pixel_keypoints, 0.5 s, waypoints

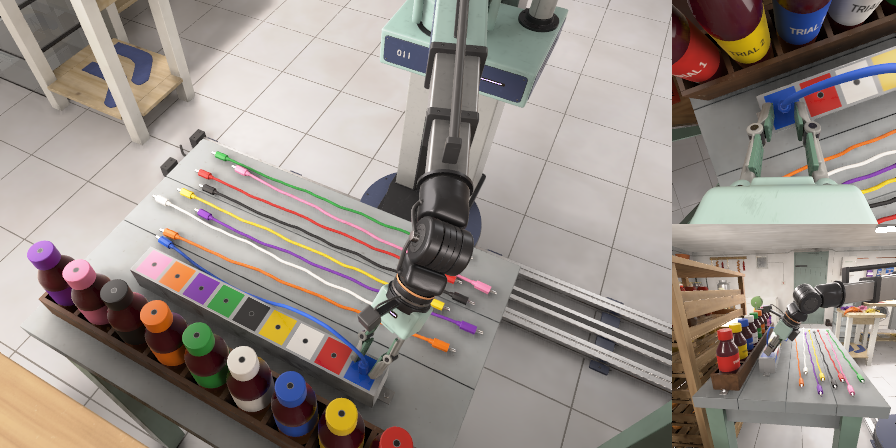R 53 216 815, -41 81 42, -70 -57 43, 27. Base. Camera 1666, -1 -60 -80

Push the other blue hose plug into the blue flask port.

R578543478555639500531613489 B500500500
